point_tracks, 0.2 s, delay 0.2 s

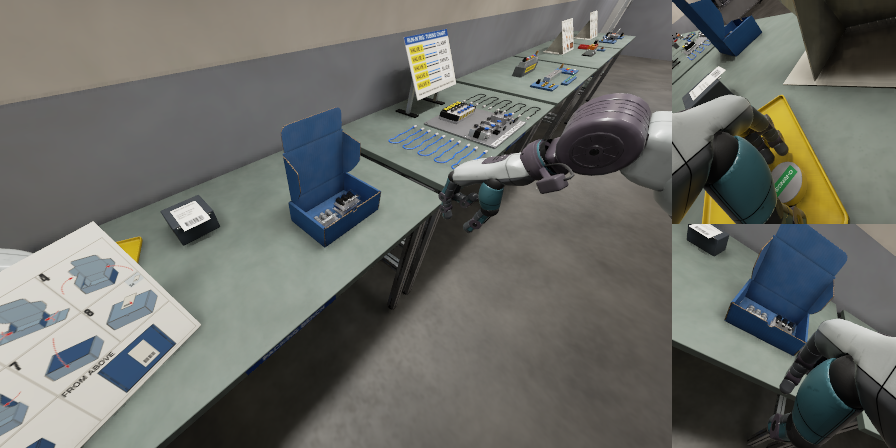R 267 -13 548, 0 72 69, -60 -55 58, 16, tips 21 33 153, 23 83 155, 9 55 93. L -711 168 613, 0 72 70, -93 25 -26, 70, tips 22 -13 153, 30 -103 155, 5 -103 154. Base. Camera 584, 0 -72 -70
0: (480.0, 168.7, 0.465)
1: (465.5, 221.3, 0.537)
2: (451.0, 212.5, 0.558)
3: (0.021, 0.033, 0.153)
4: (0.023, 0.083, 0.155)
5: (0.009, 0.055, 0.093)
10: (-4.1, 262.0, 0.530)
11: (18.7, 298.2, 0.602)
12: (64.4, 286.3, 0.625)
13: (0.022, -0.013, 0.153)
14: (0.030, -0.103, 0.155)
15: (0.005, -0.103, 0.154)
base: (0.000, 0.000, 0.000)

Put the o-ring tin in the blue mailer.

0: (479.8, 168.7, 0.465)
1: (465.4, 221.3, 0.538)
2: (450.8, 212.5, 0.558)
3: (0.022, 0.033, 0.153)
5: (0.009, 0.054, 0.092)
10: (0.6, 265.0, 0.537)
11: (22.5, 300.4, 0.609)
12: (67.6, 288.5, 0.633)
13: (0.022, -0.012, 0.153)
